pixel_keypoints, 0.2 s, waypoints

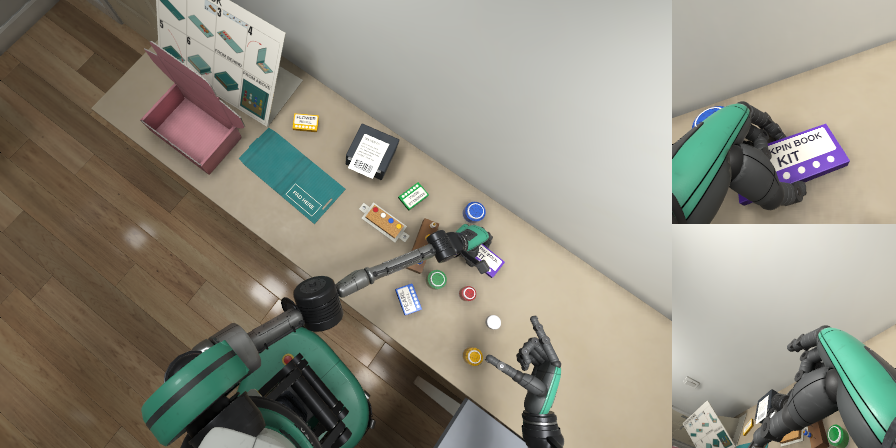R 346 226 800, -62 -75 22, 78 -61 14, 72, tips 15 -12 123, 15 105 124, 6 43 74, -10 40 66, -21 39 60. L 404 83 1159, 36 50 79, -66 73 -17, 35, tips 16 -11 124, 15 -79 125, 6 -43 68, -10 -40 60, -21 -40 54. Base. Camera 1162, 0 -23 -97

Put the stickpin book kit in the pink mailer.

R722749501661693502693651501t500505501i500495501m500500501r500500500l500500501 L638513499638550500645535498t499485499i501513499m500500498r500500498l500500498 B500500500
